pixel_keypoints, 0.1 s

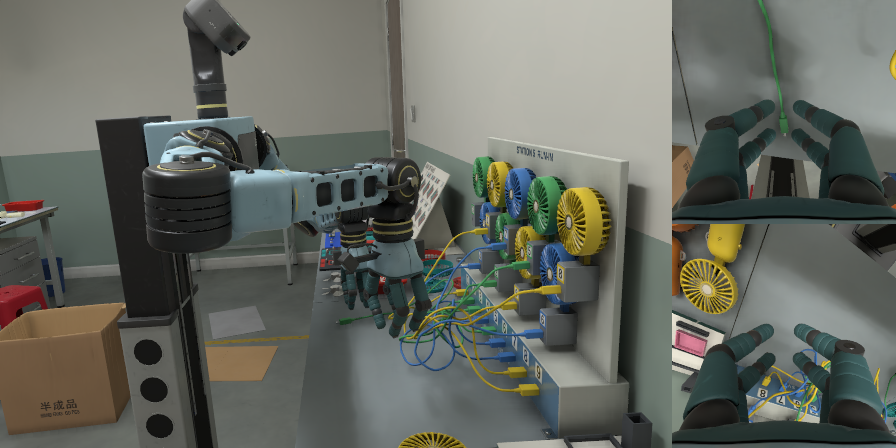R 95 151 797, 7 97 22, -47 -16 87, 20, tips 19 -18 131, 19 18 131, -19 18 131, -19 -18 131. L 49 177 1199, 7 97 21, 19 20 -96, 18, tips 18 17 131, 19 -17 131, -19 -17 131, -19 17 131. Base. Camera 1288, -7 -97 -22

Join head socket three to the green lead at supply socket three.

R556532500568651497552637502t500500500i500500500m500500500r500500500 L515542500521621498516611504i500500500m500500500r500500500
